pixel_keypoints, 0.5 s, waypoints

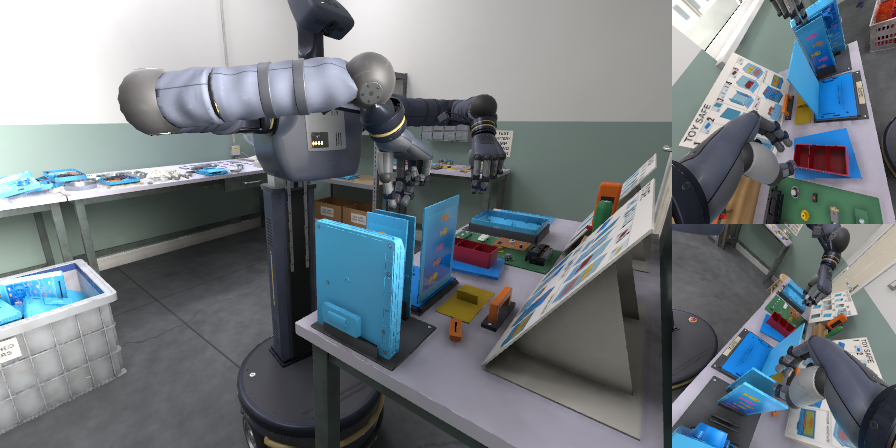R 110 -43 618, 3 94 33, 66 -27 70, 14, tips 15 33 124, 23 61 125, 6 61 125, -10 41 66, -21 39 60. L 363 -96 887, 0 95 30, 16 -30 94, 20, tips 15 -29 124, 24 -64 125, 6 -64 125, -10 -40 66, -21 -39 59. Base. Camera 381, -1 -96 -30

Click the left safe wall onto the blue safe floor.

R560396522553497521563490520t500500500i500500500m500499500r500500499l500500500 L644373500636441496640446504t500500500i500499500m500500500r500500499l499500500 B500500500
